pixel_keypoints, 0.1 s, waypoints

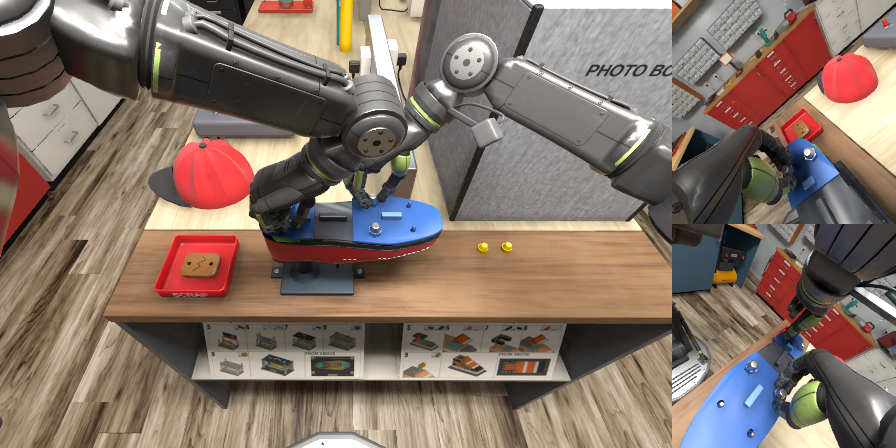R 62 -44 534, -3 65 76, -98 12 -15, 11, tips 15 34 124, 24 61 125, 6 60 125, -10 40 62, -21 39 56. L -75 -4 500, -4 64 76, 100 9 -2, 11, tips 16 -33 124, 24 -59 125, 6 -59 125, -10 -40 63, -21 -39 57. Base. Head 0 50. Camera 1387, 0 -64 -77

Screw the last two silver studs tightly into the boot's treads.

R547365499543458498531459504t502520492i498488496m500489495r500500496l501500499 L440404496453501493444491508t502478492i498510496m500509496r500500497l501500497 B500500500 E502499
